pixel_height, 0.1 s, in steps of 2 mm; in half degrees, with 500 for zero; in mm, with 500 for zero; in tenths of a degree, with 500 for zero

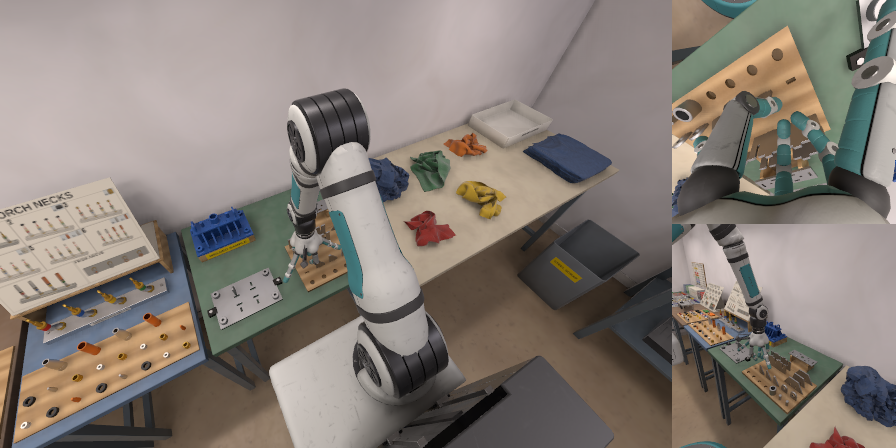R -96 837 508, 0 100 -1, -60 1 80, 18, tips 0 -17 147, 113 -36 129, 10 14 146, -10 14 147, -109 -35 133. Base. Camera 1733, 0 79 62, 100 0 0

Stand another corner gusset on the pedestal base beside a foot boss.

R313255446501512500501t500500500i499500500m500499500r500500500l498499498 B500500500
